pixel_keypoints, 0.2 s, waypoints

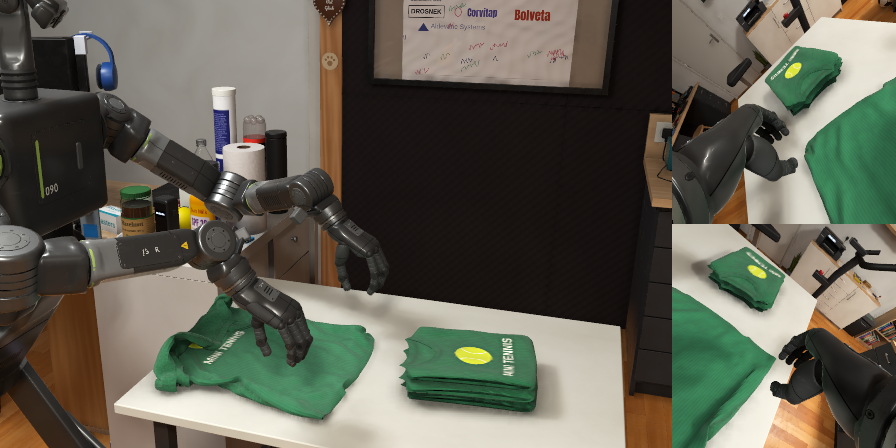R -92 213 1270, 3 92 39, 97 6 -23, 37, tips 15 21 125, 21 73 126, 4 73 126, -12 73 122, -27 75 109. L 48 127 1538, 5 95 30, -91 -8 40, 38, tips 15 -20 124, 21 -73 125, 4 -73 125, -13 -74 122, -28 -76 109. Base. Camera 1531, 0 -95 -32

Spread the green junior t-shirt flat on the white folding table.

R455601499444694496475700494t500500500i500499500m500499500r500499500l500499500 L520508500508589501536594499t500500500i500501500m500501500r500501500l500501500 B500500500
